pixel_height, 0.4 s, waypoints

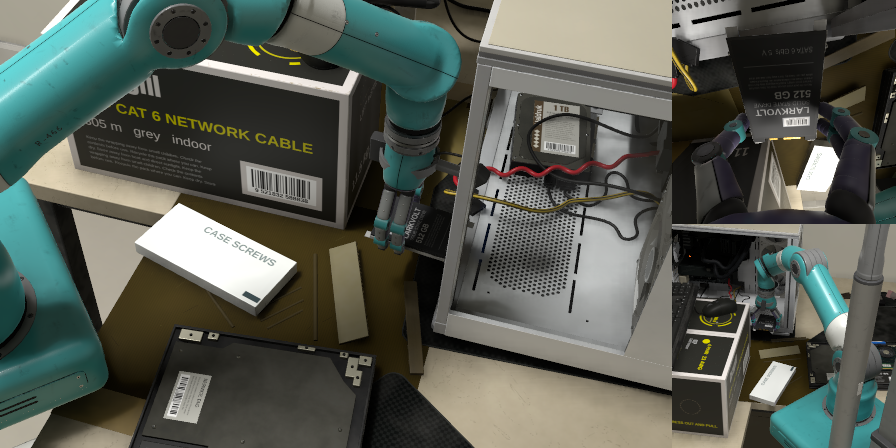R 94 760 735, 0 100 0, -38 0 -92, 67, tips 0 -42 122, 10 39 123, -10 39 123. Camera 846, 2 72 69, 100 -2 0

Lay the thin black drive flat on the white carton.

R286230088500512500485t500519498i500485499m500484499
